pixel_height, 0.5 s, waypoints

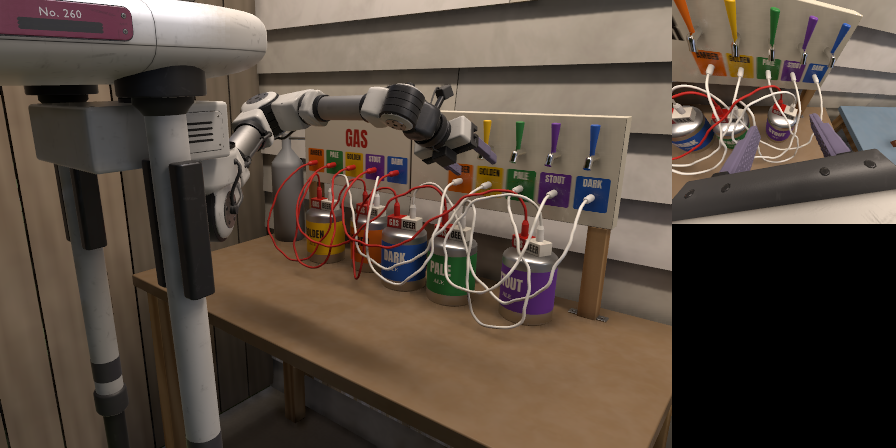R 273 161 1023, 71 52 48, 69 -38 -62, 70. Base. Camera 539, 0 27 96, 100 1 0

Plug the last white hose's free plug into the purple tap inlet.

done
